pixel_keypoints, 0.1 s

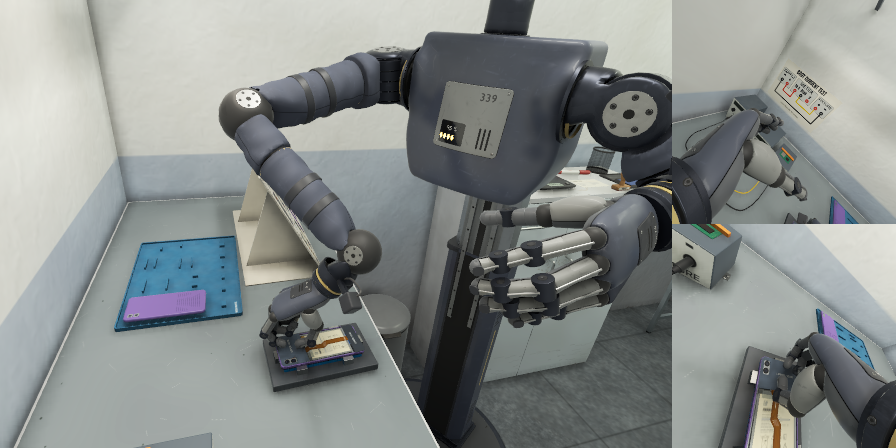R -81 220 712, -8 89 44, -100 -5 -7, 5, tips 18 33 106, 18 61 108, 7 44 74, -10 40 66, -22 40 59. L 140 17 364, -90 9 43, 37 -39 84, 96, tips 15 12 123, 21 -106 124, 4 -106 125, -13 -107 122, -28 -104 102. Base. Camera 555, 5 -89 -45

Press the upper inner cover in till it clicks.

R456603503462686503445685502t500500500i500500500m500500500r500500500l501499500 L814508501 B500500500
